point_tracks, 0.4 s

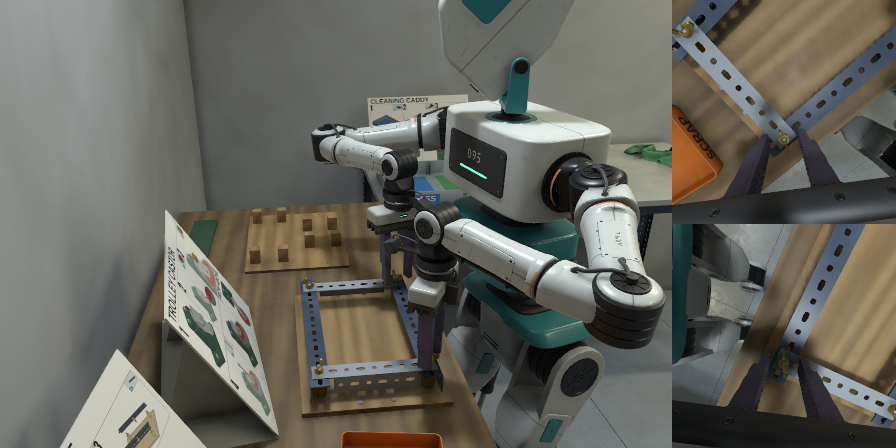R 138 112 1335, 2 91 41, -92 17 -34, 43. L 169 234 1061, 1 91 41, 46 -37 81, 43. Base. Camera 728, -2 -91 -41
0: (397.1, 224.1, 1.286)
1: (408.2, 269.8, 1.346)
2: (383.6, 275.4, 1.324)
10: (432.4, 295.5, 1.012)
11: (434.4, 343.6, 1.087)
12: (422.8, 362.8, 1.036)
base: (0.000, 0.000, 0.000)

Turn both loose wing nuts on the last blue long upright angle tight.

0: (396.9, 224.2, 1.286)
1: (400.2, 271.7, 1.339)
2: (391.3, 273.7, 1.331)
10: (432.0, 295.4, 1.013)
11: (430.6, 349.5, 1.071)
12: (426.4, 356.4, 1.053)
